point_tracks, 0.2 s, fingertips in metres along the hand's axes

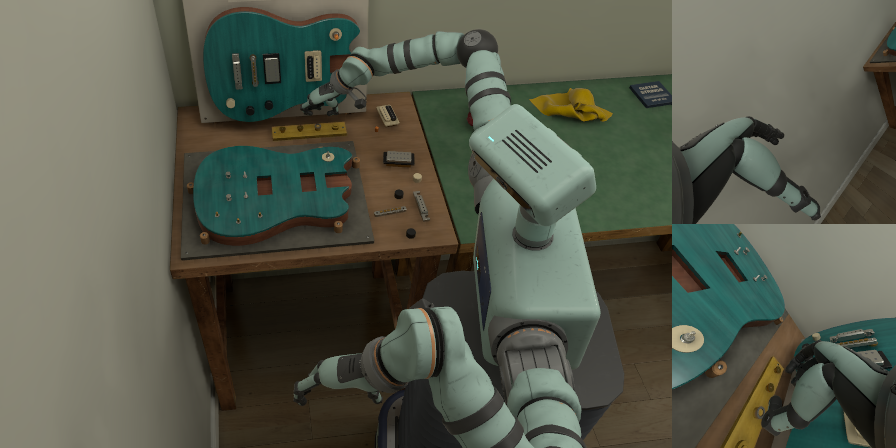R -43 -291 1722, -5 49 87, -100 0 -6, 23, tips 13 15 91, 13 64 91, 5 36 62. L 5 230 865, -2 64 77, 100 6 -2, 81, tips 13 10 103, 18 -89 104, 3 -90 105. Base. Camera 1223, 2 -65 -76
0: (320.2, 83.9, 1.618)
1: (326.8, 114.5, 1.724)
2: (310.9, 114.4, 1.721)
3 thumb: (0.013, 0.015, 0.091)
4 index: (0.013, 0.064, 0.091)
5 middle: (0.005, 0.036, 0.062)
10: (341.3, 350.7, 0.773)
11: (376.5, 396.9, 0.863)
12: (301.8, 392.2, 0.866)
13 thumb: (0.013, 0.010, 0.103)
14 index: (0.018, -0.089, 0.104)
15 middle: (0.003, -0.090, 0.105)
base: (0.000, 0.000, 0.000)

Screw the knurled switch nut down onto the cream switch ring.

0: (318.7, 89.9, 1.664)
1: (325.5, 119.3, 1.770)
2: (309.8, 119.0, 1.768)
10: (341.2, 350.2, 0.773)
11: (376.5, 396.6, 0.864)
12: (301.7, 391.9, 0.866)
